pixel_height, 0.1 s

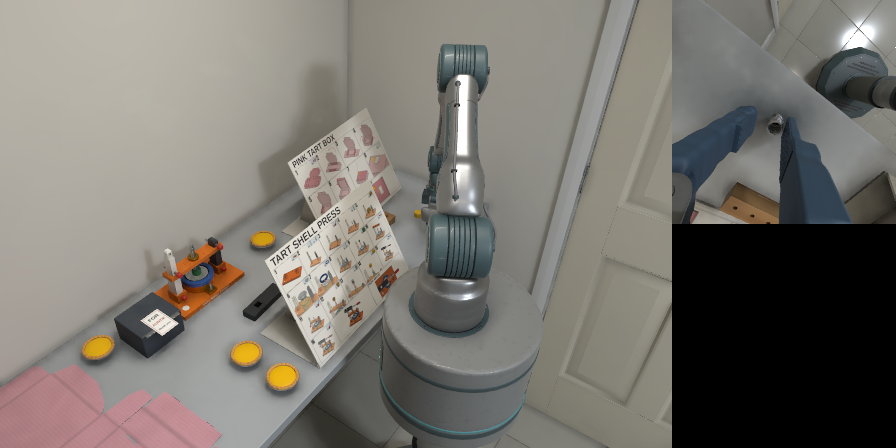R 294 1091 1415, 0 100 0, -30 0 -96, 35. Base. Camera 1119, 0 60 80, 100 0 0

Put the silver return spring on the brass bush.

R433232018500500500500
